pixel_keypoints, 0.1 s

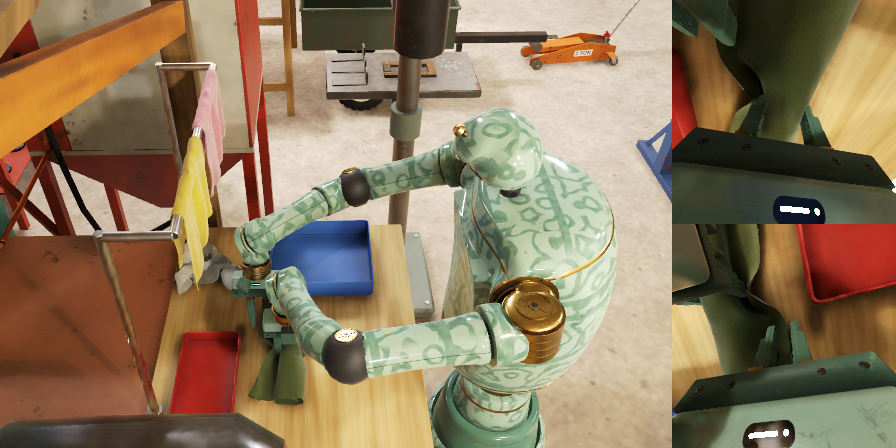R -179 227 1556, 1 94 35, -100 1 0, 19. L -101 287 1515, 1 74 67, 100 -1 1, 45. Base. Camera 1235, 0 -75 -66

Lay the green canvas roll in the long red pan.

R419561495 L452636501467687501443687501 B500500500
